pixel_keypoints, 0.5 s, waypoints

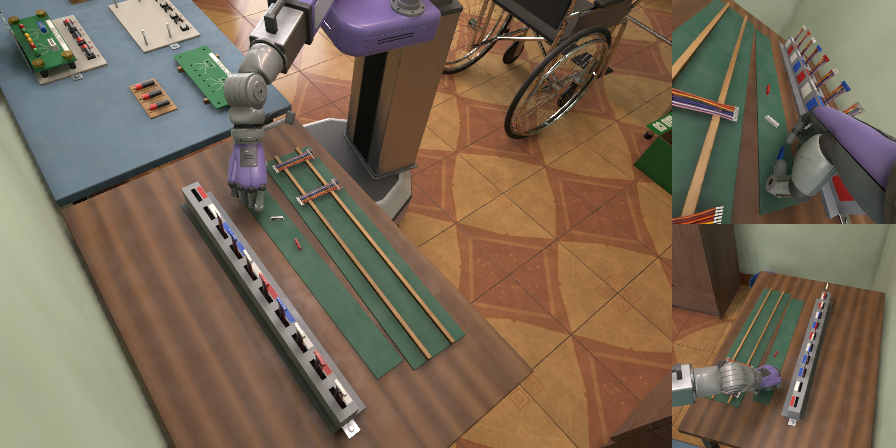R -165 -49 983, -6 61 79, 8 79 -61, 11, tips 17 26 104, 17 69 105, 6 36 86, -8 31 78, -18 32 70. Base. Camera 1593, 7 -58 -81

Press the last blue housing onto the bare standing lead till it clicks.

R419408505423461503423474507t500505500i500496500m500500500r500500500l501501500 B500499500
